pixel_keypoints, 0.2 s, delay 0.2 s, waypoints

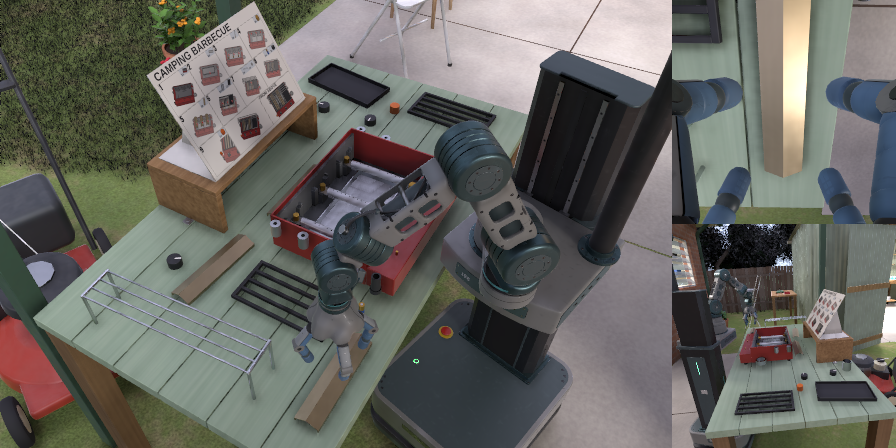R 0 252 1212, 1 69 72, 27 70 -67, 92, tips 0 -55 157, 56 0 158, 0 56 157, -55 0 157. Base. Camera 1167, -1 -69 -72

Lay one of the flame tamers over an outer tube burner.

R498636504492656502505721505t500500500i500500500m500499500r499500500 B500500500
